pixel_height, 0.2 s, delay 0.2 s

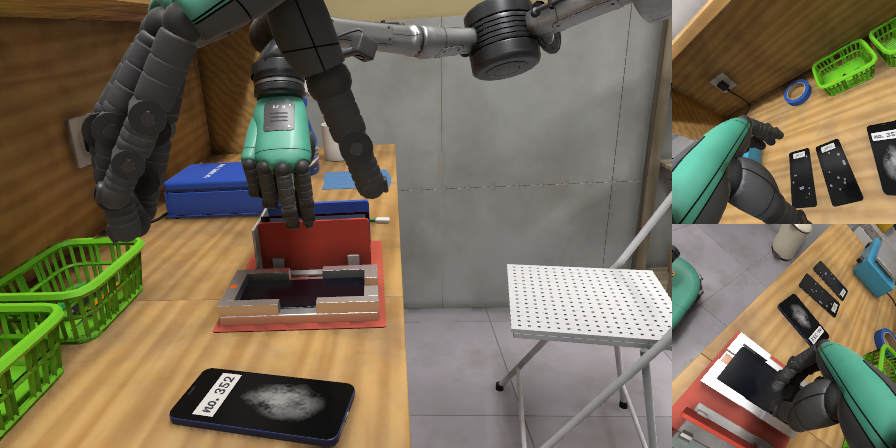R -56 199 604, 0 97 24, -3 24 -97, 6, tips 15 36 125, 24 57 125, 7 58 126, -10 40 66, -22 39 59. L -45 71 257, 0 100 0, 98 0 18, 96, tips 15 12 123, 21 -106 124, 4 -106 125, -13 -107 122, -28 -104 102. Base. Camera 312, -2 34 94, 100 7 0

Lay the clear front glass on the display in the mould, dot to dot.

R310199106467501501499i500500500m500500500r500500500l501500500 L256188241500500500500 B500500500
